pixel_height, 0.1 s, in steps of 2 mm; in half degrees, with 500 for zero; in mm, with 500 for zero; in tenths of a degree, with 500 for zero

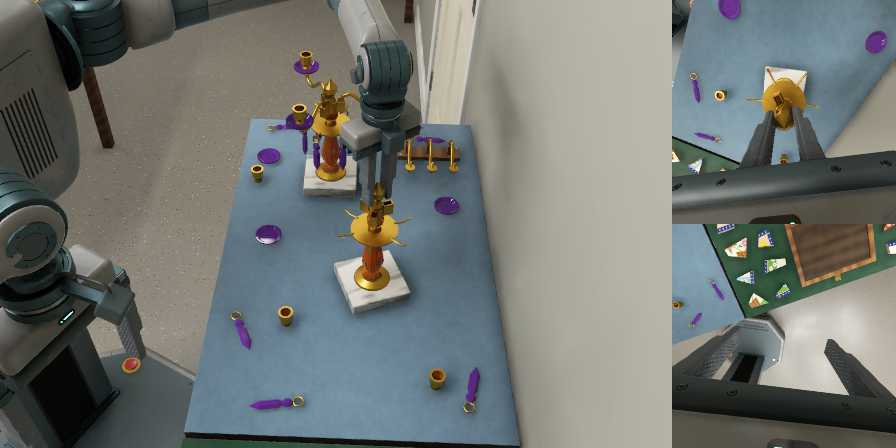R -258 641 383, 0 100 0, -50 0 -87, 128. L 74 821 891, 0 100 0, 84 0 55, 27. Base. Camera 1821, 0 71 71, 100 0 0

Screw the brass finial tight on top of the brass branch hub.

L376193500500453500513 B500500500
